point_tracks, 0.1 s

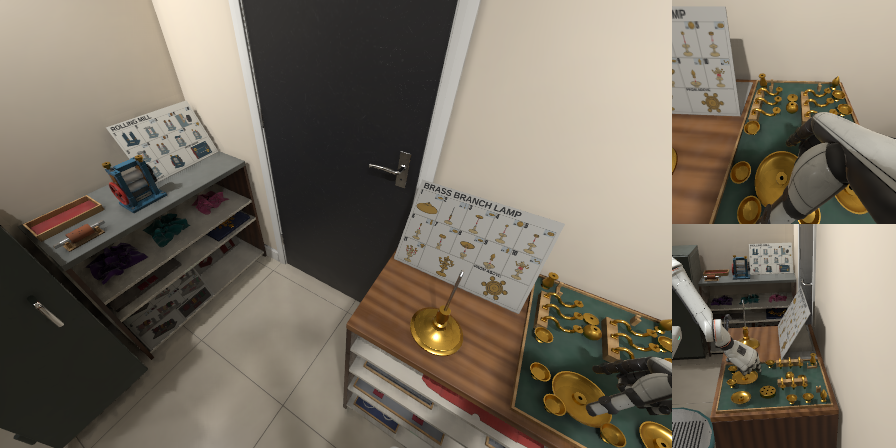R 603 373 667, -52 51 68, 70 -21 69, 93, tips 21 -12 176, 21 142 178, 9 62 106, -14 57 94, -30 56 85. Base. Camera 1591, 0 -75 -66
0: (666.7, 378.4, 0.585)
1: (596.5, 401.4, 0.628)
2: (600.2, 372.1, 0.706)
3: (0.021, -0.012, 0.176)
4: (0.021, 0.142, 0.178)
5: (0.009, 0.062, 0.106)
6: (-0.014, 0.057, 0.094)
7: (-0.030, 0.056, 0.085)
base: (0.000, 0.000, 0.000)

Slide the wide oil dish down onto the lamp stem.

0: (663.0, 381.8, 0.580)
1: (595.8, 408.2, 0.631)
2: (598.7, 370.4, 0.705)
3: (0.021, -0.012, 0.177)
4: (0.021, 0.145, 0.177)
